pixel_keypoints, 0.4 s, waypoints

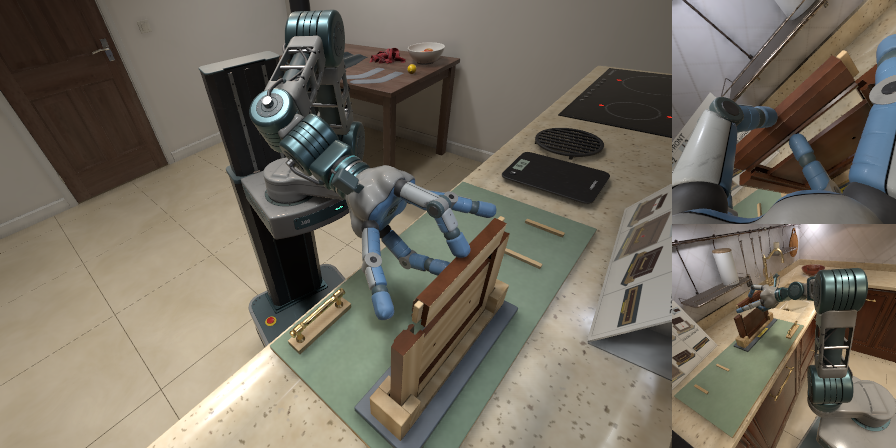R 142 42 441, 70 62 -36, -14 61 78, 26, tips 0 -23 156, 117 0 143, 0 22 156, -115 0 146. Base. Camera 1500, -9 -77 -63

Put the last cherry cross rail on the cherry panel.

R539481532612551540604571512t500507498i500500500m500484491r500500500 B500500500
